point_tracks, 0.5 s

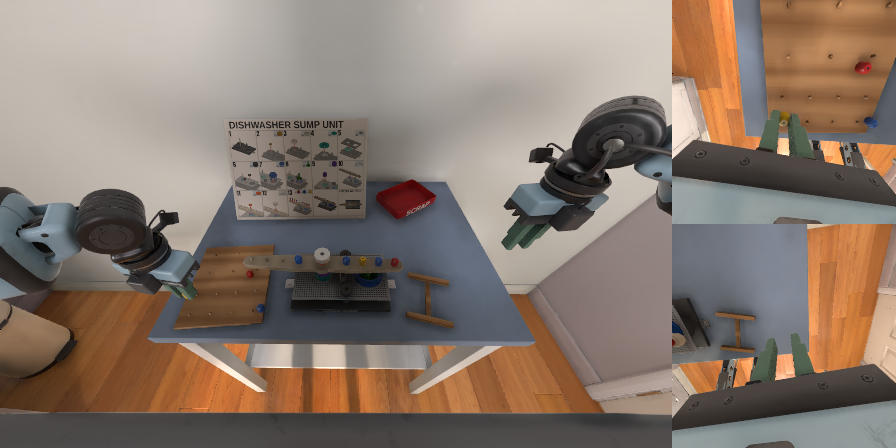R 342 33 423, 0 70 72, 99 -8 8, 21. L -312 140 464, 0 69 72, 99 12 -11, 14. Base. Head 0 46. Camera 489, 0 -69 -72
0: (562.6, 189.5, 0.337)
1: (506.2, 241.4, 0.422)
2: (526.2, 239.6, 0.425)
10: (150.1, 256.9, 0.378)
11: (191.8, 292.1, 0.462)
12: (176.9, 289.6, 0.466)
base: (0.000, 0.000, 0.000)
head: (0.001, 0.803)

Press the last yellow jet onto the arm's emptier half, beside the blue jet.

0: (562.5, 189.6, 0.338)
1: (506.1, 241.4, 0.422)
2: (526.1, 239.6, 0.425)
10: (203.0, 220.1, 0.351)
11: (235.3, 264.5, 0.436)
12: (222.3, 262.6, 0.439)
head: (0.000, 0.802)
